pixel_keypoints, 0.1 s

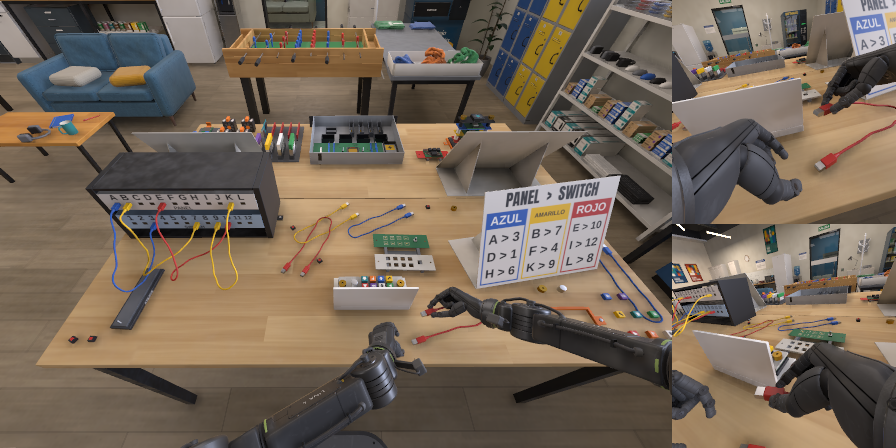R 252 221 683, -74 53 43, -14 -74 66, 3, tips 13 28 105, 14 49 106, 6 37 53, -8 36 47, -18 35 43. L 156 294 660, 52 51 68, 14 74 -66, 17, tips 12 -18 104, 13 -60 105, 5 -37 62, -8 -34 55, -18 -33 50. Base. Head 0 48. Camera 742, 0 -67 -75

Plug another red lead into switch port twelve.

R641597499597630503595622496t502516495i502484494m500500500r500499501l500500500 L542657500563683503559665496t500500500i500500500m500500500r500500499l500500500 B500500500
